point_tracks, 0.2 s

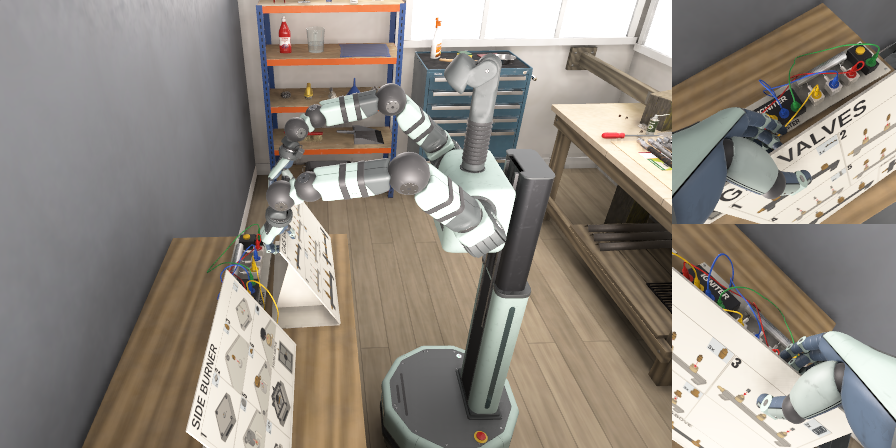R -153 -90 1484, 31 88 36, -95 29 11, 40, tips 13 18 104, 18 80 105, 4 61 105, -11 62 102. L -136 42 1284, 44 42 80, 86 -45 -24, 42, tips 12 -17 104, 17 -82 105, 3 -62 106, -10 -62 102. Base. Camera 1839, -1 -84 -55
0: (271.0, 157.3, 1.441)
1: (294.4, 190.6, 1.480)
2: (275.9, 196.5, 1.487)
3: (0.013, 0.018, 0.104)
4: (0.018, 0.080, 0.105)
5: (0.004, 0.061, 0.105)
6: (-0.011, 0.062, 0.102)
10: (258.6, 219.7, 1.189)
11: (293.8, 233.6, 1.277)
12: (274.4, 243.8, 1.292)
13: (0.012, -0.017, 0.104)
14: (0.017, -0.082, 0.105)
15: (0.003, -0.062, 0.106)
16: (-0.010, -0.062, 0.102)
base: (0.000, 0.000, 0.000)

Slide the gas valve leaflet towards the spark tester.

0: (270.9, 157.4, 1.442)
1: (294.1, 190.8, 1.481)
2: (276.0, 196.5, 1.488)
4: (0.018, 0.076, 0.105)
5: (0.004, 0.062, 0.105)
6: (-0.011, 0.061, 0.102)
10: (258.7, 219.6, 1.189)
11: (293.7, 233.6, 1.278)
12: (274.7, 243.6, 1.292)
13: (0.013, -0.017, 0.105)
14: (0.017, -0.078, 0.105)
